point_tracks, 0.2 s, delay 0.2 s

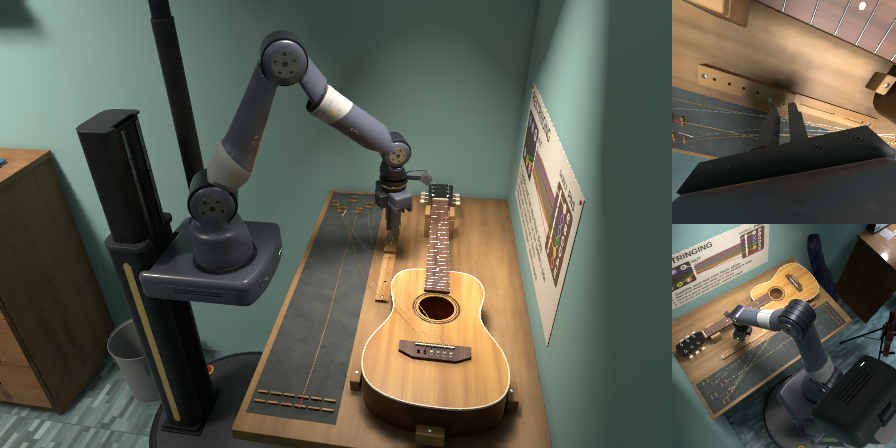R 149 10 1337, 5 84 54, 41 47 -78, 15. Base. Camera 816, -4 -84 -54
0: (392.5, 186.5, 1.273)
1: (388.6, 223.5, 1.351)
2: (395.2, 229.9, 1.324)
base: (0.000, 0.000, 0.000)

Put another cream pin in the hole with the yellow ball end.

0: (392.9, 189.0, 1.306)
1: (389.1, 224.9, 1.385)
2: (395.6, 231.2, 1.358)
